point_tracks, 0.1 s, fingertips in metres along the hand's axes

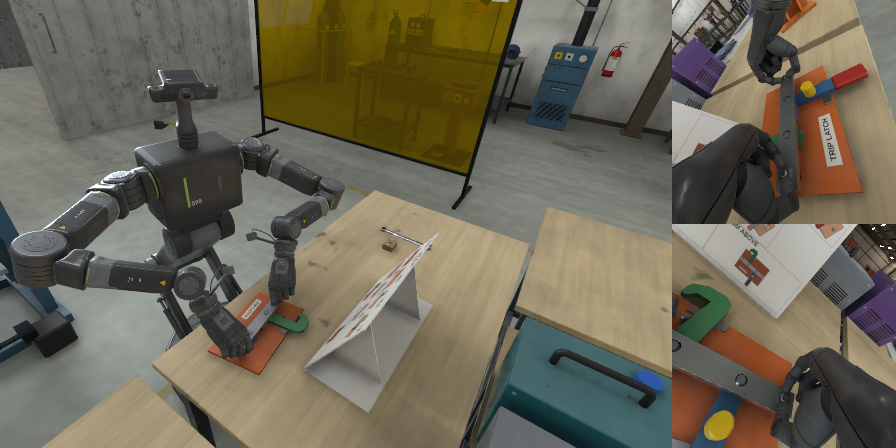R -256 327 905, -6 83 56, 86 32 -39, 4, tips 17 32 107, 19 60 109, 7 44 67, -9 40 59, -21 40 54. L -176 229 1059, -6 82 56, 3 -56 83, 4, tips 19 -33 107, 18 -60 108, 7 -44 66, -10 -40 59, -21 -39 54. Base. Camera 818, 6 -83 -56
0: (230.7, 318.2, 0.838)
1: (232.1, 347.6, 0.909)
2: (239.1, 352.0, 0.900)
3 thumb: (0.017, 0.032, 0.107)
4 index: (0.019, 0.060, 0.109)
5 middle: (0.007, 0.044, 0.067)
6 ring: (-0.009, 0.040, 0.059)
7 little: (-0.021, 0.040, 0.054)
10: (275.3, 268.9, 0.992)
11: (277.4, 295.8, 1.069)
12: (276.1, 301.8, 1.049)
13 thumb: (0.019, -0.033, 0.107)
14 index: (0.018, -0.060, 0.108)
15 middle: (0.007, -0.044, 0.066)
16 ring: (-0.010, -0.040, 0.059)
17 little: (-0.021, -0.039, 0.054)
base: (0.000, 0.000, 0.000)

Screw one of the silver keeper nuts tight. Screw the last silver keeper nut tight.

0: (230.2, 317.9, 0.839)
1: (233.4, 347.1, 0.911)
2: (237.2, 352.3, 0.899)
3 thumb: (0.020, 0.054, 0.094)
4 index: (0.023, 0.037, 0.093)
5 middle: (0.007, 0.044, 0.064)
6 ring: (-0.009, 0.041, 0.057)
7 little: (-0.021, 0.040, 0.053)
10: (275.1, 269.4, 0.992)
11: (277.8, 297.0, 1.067)
12: (274.8, 301.5, 1.051)
13 thumb: (0.020, -0.054, 0.094)
14 index: (0.023, -0.039, 0.094)
15 middle: (0.007, -0.044, 0.064)
16 ring: (-0.010, -0.041, 0.058)
17 little: (-0.021, -0.040, 0.052)
